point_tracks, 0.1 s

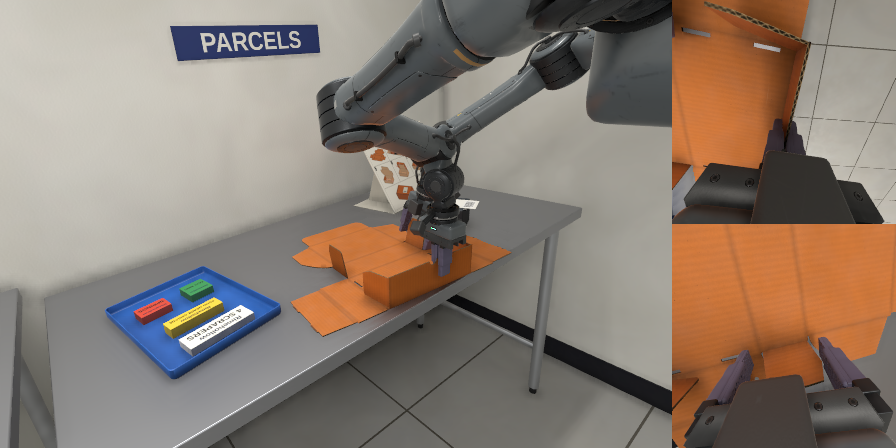R 228 34 1106, -16 87 46, -51 -47 72, 94. L 244 103 894, 8 92 38, 51 28 -81, 7. Base. Camera 490, -9 -93 -36
0: (426.1, 196.9, 1.050)
1: (428.5, 245.0, 1.065)
2: (402.2, 225.3, 1.146)
10: (441.5, 219.4, 0.849)
11: (444.8, 269.7, 0.883)
12: (436.3, 265.3, 0.905)
base: (0.000, 0.000, 0.000)

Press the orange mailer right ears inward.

0: (431.6, 197.7, 1.046)
1: (433.8, 246.0, 1.061)
2: (407.2, 226.0, 1.142)
10: (441.9, 221.2, 0.849)
11: (444.4, 271.0, 0.886)
12: (437.9, 267.7, 0.902)
